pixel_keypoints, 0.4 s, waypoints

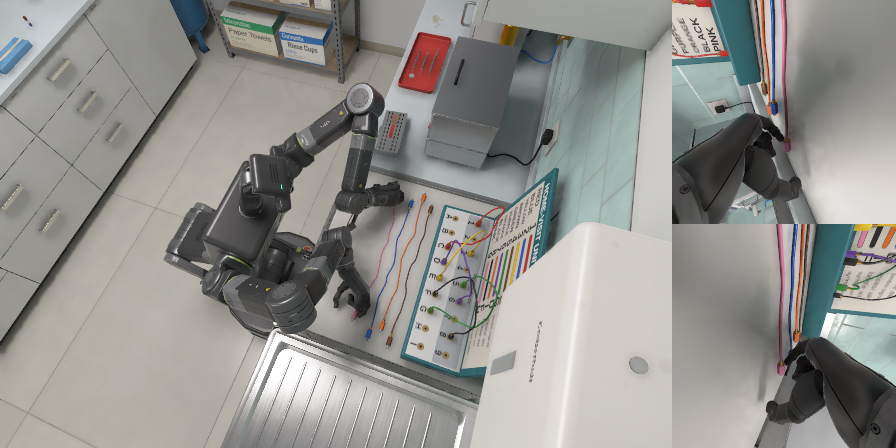R 38 260 1210, -33 92 23, 92 37 -15, 41, tips 16 8 123, 15 84 122, 6 44 74, -10 40 66, -22 40 59. L 184 -119 1379, 23 -48 85, -96 -27 10, 40, tips 15 -8 122, 15 -84 122, 6 -43 74, -10 -40 66, -21 -39 59. Base. Camera 1222, -7 -43 -90

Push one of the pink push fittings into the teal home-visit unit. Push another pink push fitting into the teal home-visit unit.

R529580498505624499521636500t500508485i501493487m500500500r500500500l500500501 L554469503548444502561448505t501493486i501506487m501500500r500500500l500499500 B500500500
